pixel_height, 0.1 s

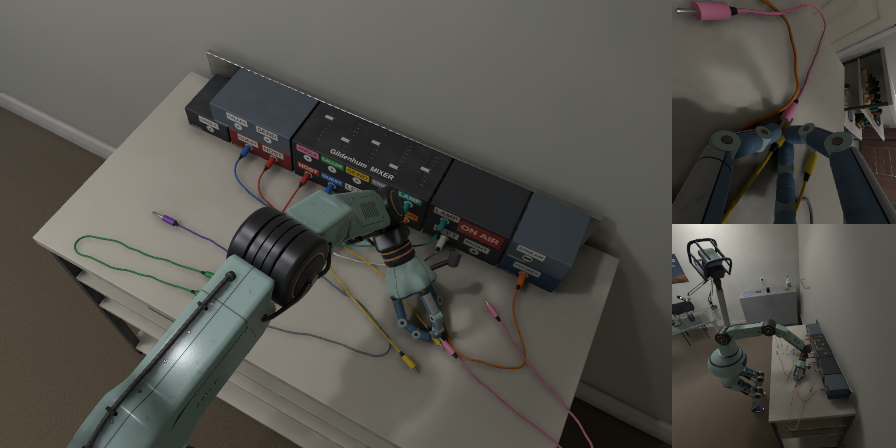R 198 1028 386, 43 58 -70, -59 -41 -70, 7, tips 0 -12 146, 8 5 144, -11 9 146. Base. Camera 1046, 1 86 52, 100 -2 0

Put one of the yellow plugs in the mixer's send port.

R433327029500500500493t500503499i500500500m502496499 B500500500
